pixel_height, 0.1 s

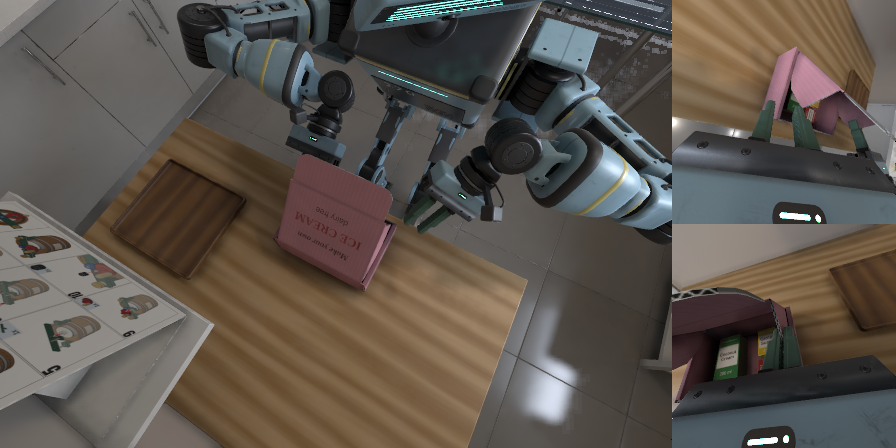R -116 590 311, -42 48 -77, -87 3 50, 2. L 122 580 223, -61 73 -32, -79 -51 33, 26. Base. Camera 717, -6 93 36, 100 6 0

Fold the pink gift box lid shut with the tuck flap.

R298188125500500499501 L418222141517501507500 B500500500
